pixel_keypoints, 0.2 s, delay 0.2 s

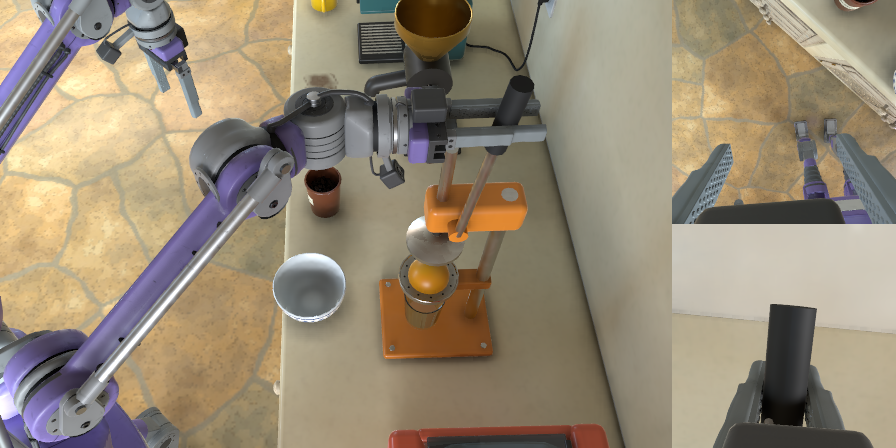R 216 -115 685, 100 -4 -2, 2 84 -54, 26. L -274 -221 1081, 4 54 84, 72 57 -40, 80. Camera 1148, -4 -54 -84

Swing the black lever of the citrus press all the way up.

R595355510700338499703358519 L326230501362331501327290500
